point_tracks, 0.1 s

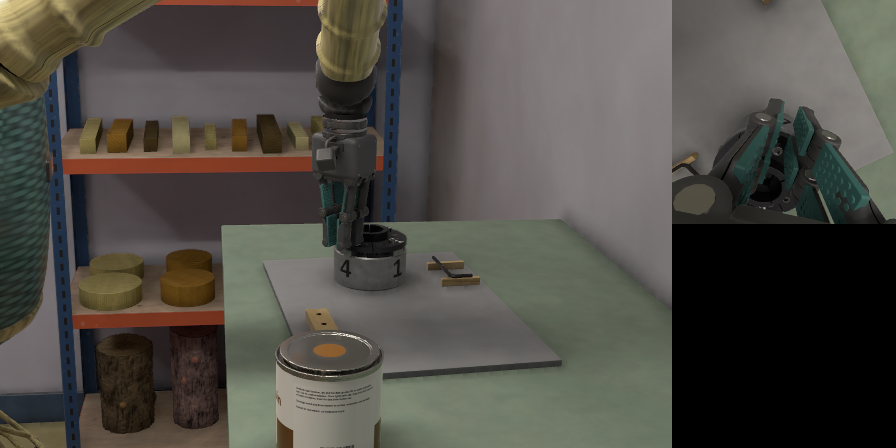R 10 13 1428, -1 96 28, -79 -18 59, 13. Base. Camera 517, 2 -96 -29
0: (343.3, 151.5, 1.394)
1: (351.1, 234.3, 1.418)
2: (333.2, 230.0, 1.438)
base: (0.000, 0.000, 0.000)

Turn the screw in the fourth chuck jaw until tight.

0: (349.8, 152.5, 1.390)
1: (359.6, 234.1, 1.421)
2: (337.4, 232.4, 1.427)
